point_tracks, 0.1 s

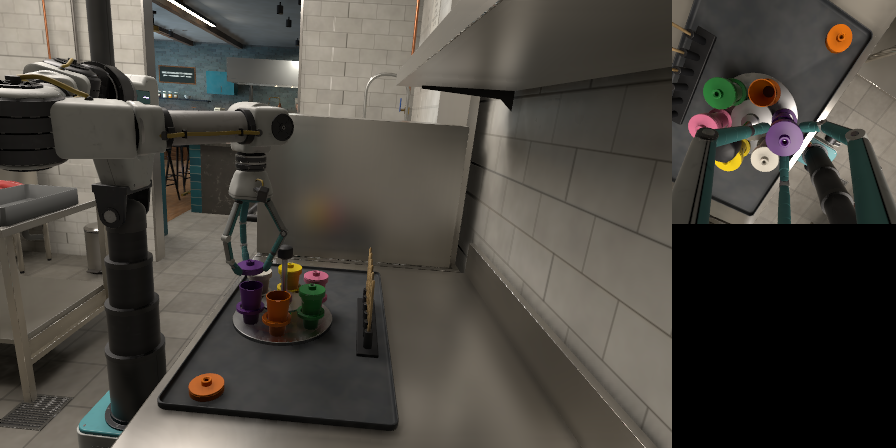R -179 87 845, -6 96 28, -100 -7 4, 51, tips 0 -30 199, 27 16 199, -28 17 199. Base. Camera 462, 6 -96 -26
0: (250.0, 209.1, 0.812)
1: (266.7, 265.7, 0.844)
2: (233.4, 263.1, 0.846)
3: (0.000, -0.030, 0.199)
4: (0.027, 0.016, 0.199)
5: (-0.028, 0.017, 0.199)
base: (0.000, 0.000, 0.000)

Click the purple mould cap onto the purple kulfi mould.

0: (245.5, 220.2, 0.806)
1: (262.3, 274.4, 0.846)
2: (236.1, 273.4, 0.849)
3: (0.000, -0.015, 0.195)
4: (0.007, 0.004, 0.193)
5: (-0.008, 0.004, 0.193)
